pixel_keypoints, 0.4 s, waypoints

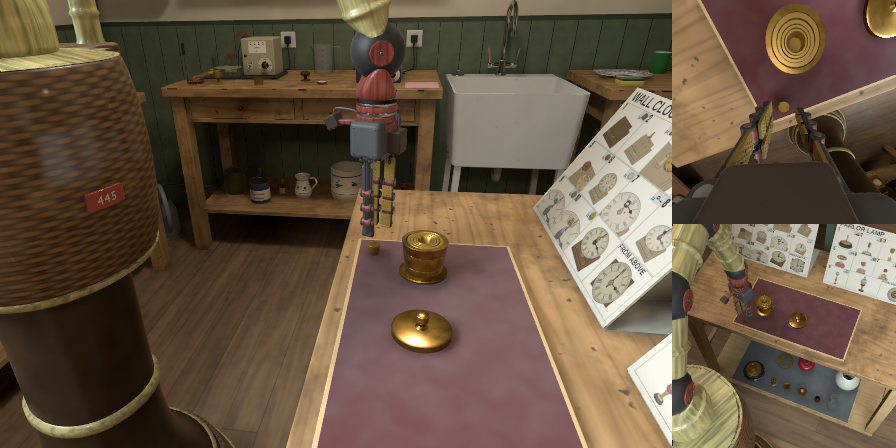R 67 -8 799, 2 90 43, -48 39 -79, 37. Camera 1223, -2 -90 -44

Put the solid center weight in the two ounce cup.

R539422518545507517531527518
